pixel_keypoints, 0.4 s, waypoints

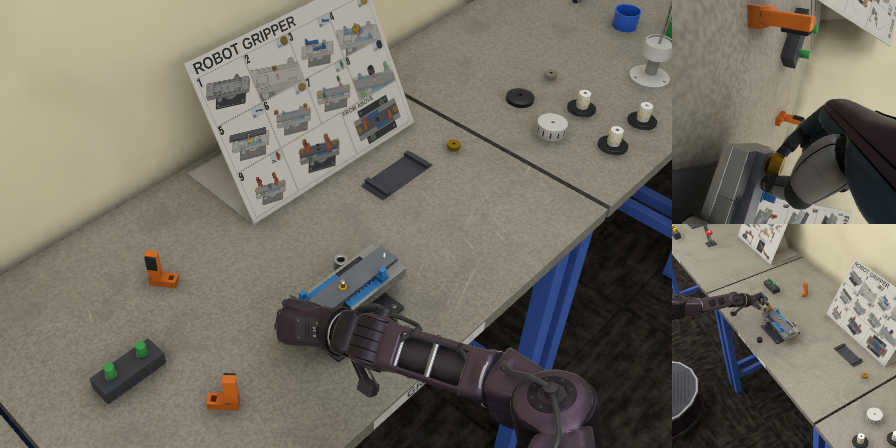R -55 139 1251, -5 -16 99, -100 4 -5, 10, tips 14 24 104, 13 55 105, 6 37 53, -8 34 48, -18 33 44. Base. Camera 1046, 0 -72 -70

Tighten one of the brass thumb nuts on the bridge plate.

R451673501468638500455637502t503535482i507464479m500500499r499501499l500500500 B500500500
